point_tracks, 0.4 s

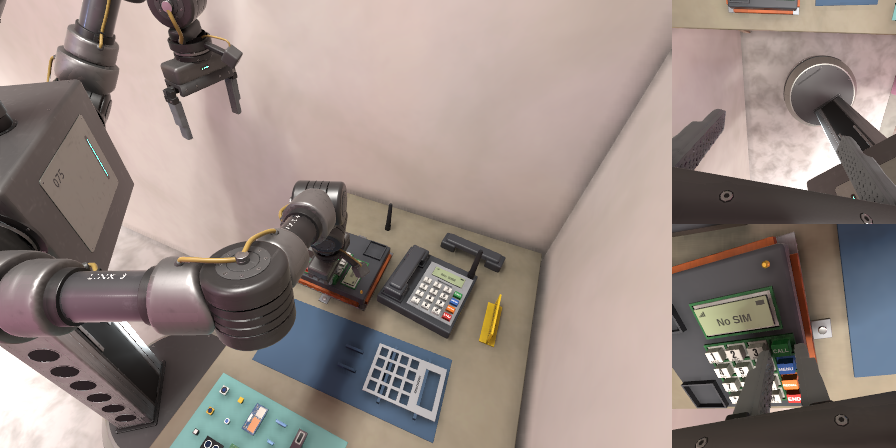R -12 118 859, 3 54 84, -44 76 -47, 22. L -243 -206 715, 1 70 71, -62 57 -55, 110. Base. Camera 754, -1 -70 -71
0: (327.9, 248.6, 0.758)
1: (334.0, 265.6, 0.869)
2: (326.0, 280.4, 0.849)
10: (193.4, 55.3, 0.630)
11: (183.2, 132.4, 0.680)
12: (236.5, 105.3, 0.750)
base: (0.000, 0.000, 0.000)

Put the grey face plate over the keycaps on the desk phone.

0: (338.0, 255.5, 0.731)
1: (346.1, 266.6, 0.851)
2: (330.5, 296.5, 0.810)
10: (193.3, 55.4, 0.629)
11: (183.1, 132.5, 0.679)
12: (236.4, 105.4, 0.750)
